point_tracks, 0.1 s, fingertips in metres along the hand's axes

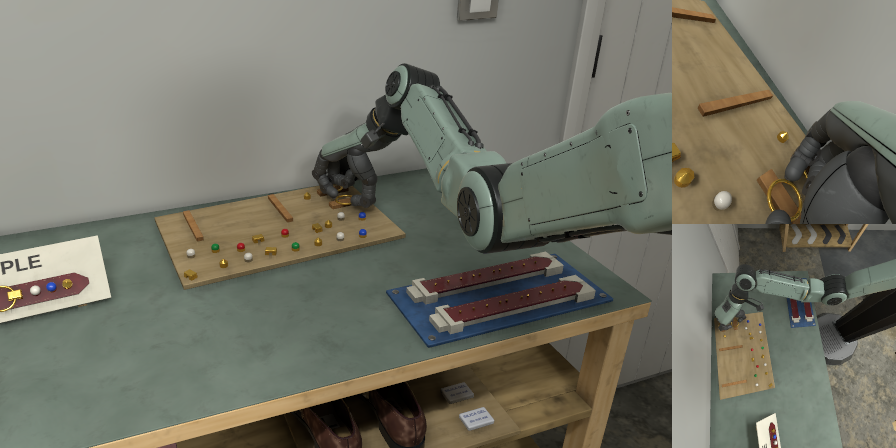R 16 -41 1185, 1 88 48, -77 -30 56, 19, tips 22 28 129, 23 81 130, 8 53 89, -13 48 79. Base. Camera 1393, -1 -88 -48
0: (343.9, 139.6, 1.128)
1: (352.2, 203.7, 1.174)
2: (335.7, 197.7, 1.196)
3 thumb: (0.022, 0.028, 0.129)
4 index: (0.023, 0.081, 0.130)
5 middle: (0.008, 0.053, 0.089)
6 ring: (-0.013, 0.048, 0.079)
base: (0.000, 0.000, 0.000)

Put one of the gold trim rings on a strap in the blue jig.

0: (344.0, 139.3, 1.127)
1: (351.3, 203.1, 1.175)
2: (336.6, 197.7, 1.194)
3 thumb: (0.022, 0.031, 0.128)
4 index: (0.023, 0.078, 0.129)
5 middle: (0.008, 0.053, 0.085)
6 ring: (-0.013, 0.048, 0.076)
